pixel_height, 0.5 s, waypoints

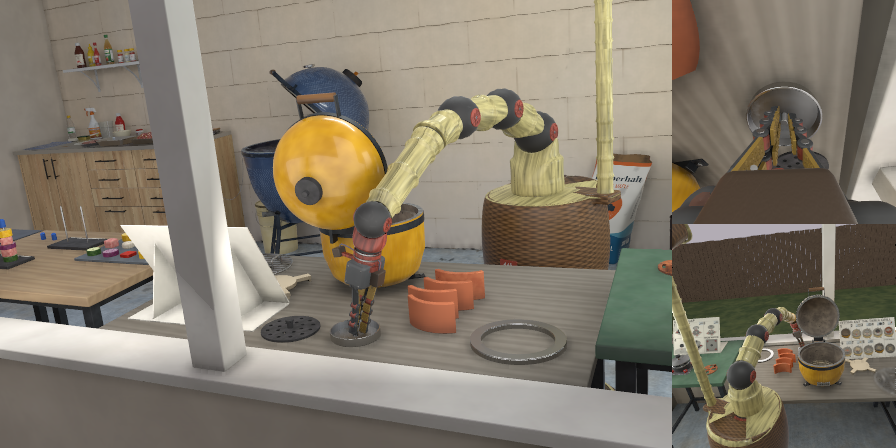R -19 639 1508, -22 96 17, -60 1 -80, 13. Base. Camera 671, -3 25 97, 99 11 0

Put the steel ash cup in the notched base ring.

R368296099503502504487
